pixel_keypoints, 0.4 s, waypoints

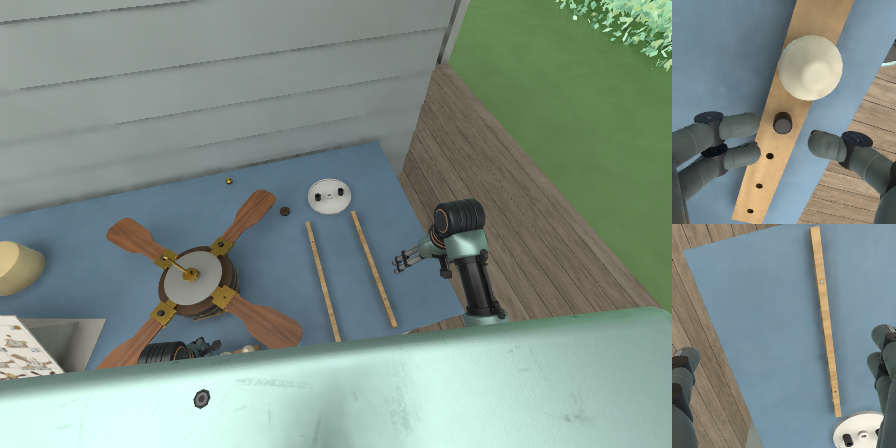R 237 106 714, 0 50 86, -99 9 -5, 126, tips 0 -75 146, 12 74 147, -12 74 147. L -371 410 772, 1 50 87, 51 74 -43, 32, tips 0 25 129, 12 -24 131, -12 -24 131. Base. Camera 917, 0 -50 -86

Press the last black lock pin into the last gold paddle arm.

R601528501t500500500i500500500m500500500 L357704529379722522374693527t500500501i500500500m500499500 B500500500
